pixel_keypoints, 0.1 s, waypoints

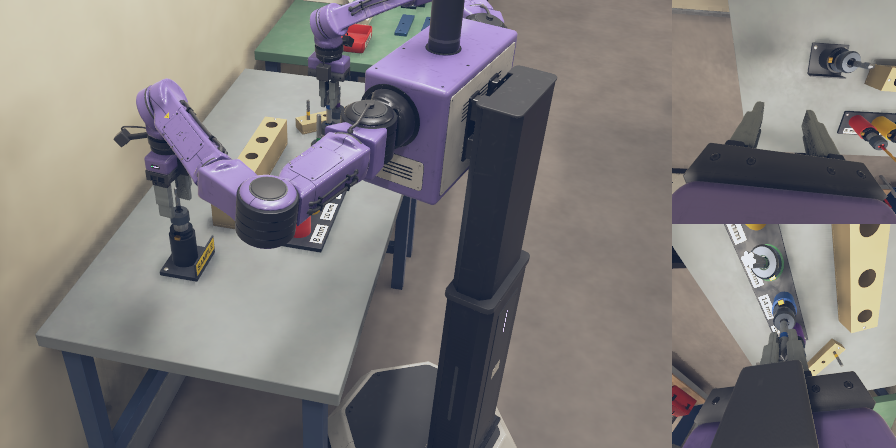R -18 -310 1945, -1 80 60, -93 -22 29, 13. L -309 -43 1479, -2 80 60, 36 -55 75, 55. Base. Camera 1125, 1 -80 -60

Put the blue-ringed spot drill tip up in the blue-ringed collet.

R492271511495336512488334510 L333385501349449500330480500 B500500500
